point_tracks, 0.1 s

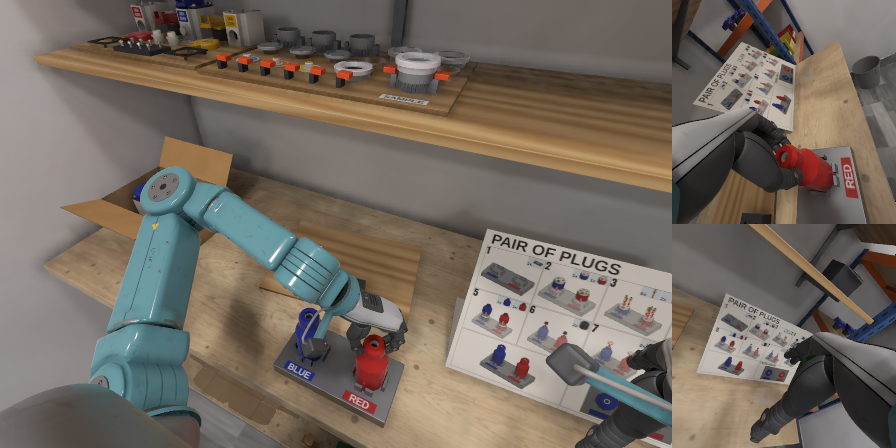R 266 170 303, 1 66 75, 80 -46 39, 96, tips 15 -12 123, 21 106 124, 4 106 125. L 66 211 558, -1 76 65, -99 8 -11, 33, tips 15 -23 124, 21 -71 125, 4 -70 125. Base. Camera 668, 0 -76 -65
0: (735.9, 360.5, 0.213)
1: (588.1, 449.4, 0.281)
2: (644.4, 365.1, 0.326)
3: (0.015, -0.012, 0.123)
4: (0.021, 0.106, 0.124)
5: (0.004, 0.106, 0.125)
10: (379.9, 303.3, 0.480)
11: (358.2, 347.0, 0.555)
12: (388.1, 343.2, 0.560)
13: (0.015, -0.023, 0.124)
14: (0.021, -0.071, 0.125)
15: (0.004, -0.070, 0.125)
base: (0.000, 0.000, 0.000)

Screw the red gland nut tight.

0: (735.9, 360.4, 0.213)
1: (588.2, 449.4, 0.281)
2: (644.5, 365.1, 0.326)
10: (379.6, 302.9, 0.480)
11: (362.4, 341.9, 0.562)
12: (383.9, 348.0, 0.554)
13: (0.016, -0.034, 0.122)
14: (0.021, -0.061, 0.123)
15: (0.004, -0.067, 0.124)
